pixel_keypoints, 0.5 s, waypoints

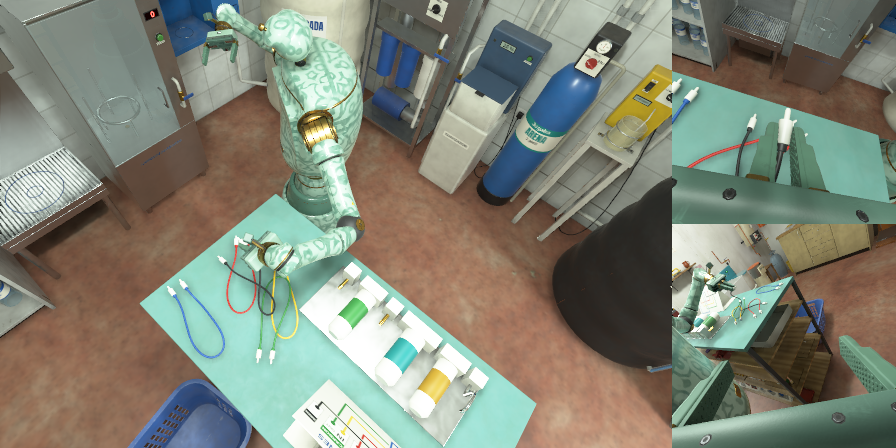R -458 -637 1446, -8 97 -24, -97 -2 25, 110. L -273 60 1121, -67 -16 72, 61 -68 41, 14. Base. Camera 1186, 9 -52 -85

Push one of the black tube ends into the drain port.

R387216500 L501546502475536498471544502 B500500500
